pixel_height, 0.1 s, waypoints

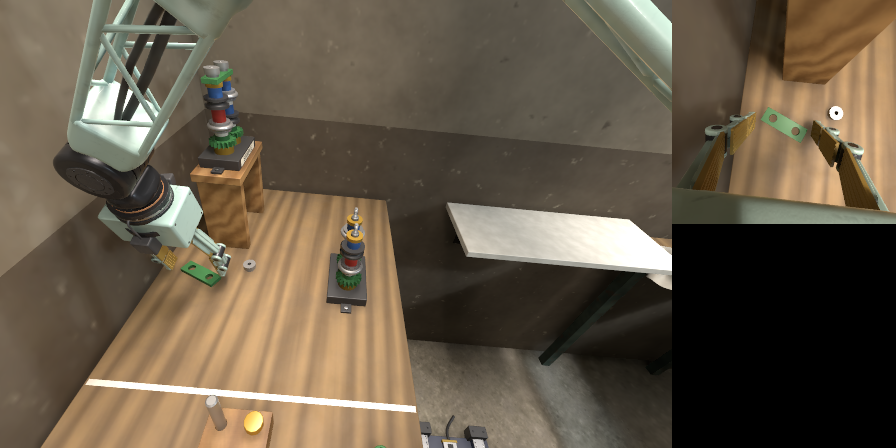R -277 521 483, 3 94 34, 100 0 -9, 109. Base. Camera 566, 5 62 78, 100 -8 0

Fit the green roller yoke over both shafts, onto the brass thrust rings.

R195260052493478500500 B500500500
